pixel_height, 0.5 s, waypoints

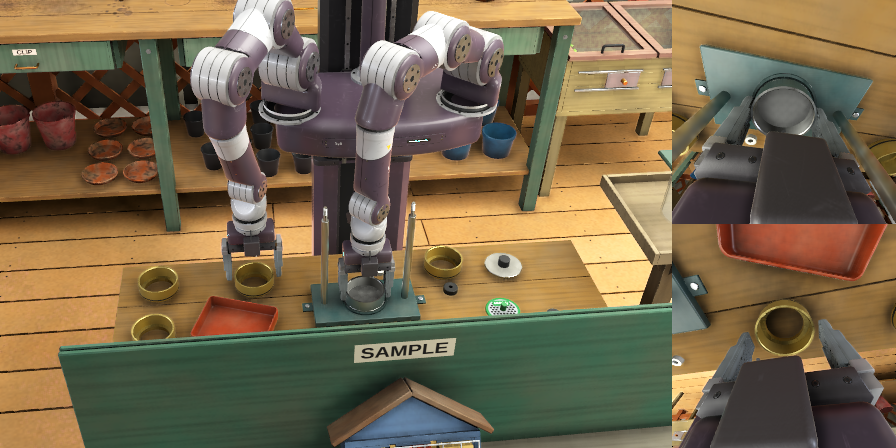R -156 1121 1265, 1 100 0, -99 1 -12, 94. L 82 1128 1214, 0 100 0, -99 0 -12, 83. Base. Camera 1168, 1 62 79, 100 -2 0

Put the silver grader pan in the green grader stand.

R253276028500500500500 L364291035500500500490 B500500500
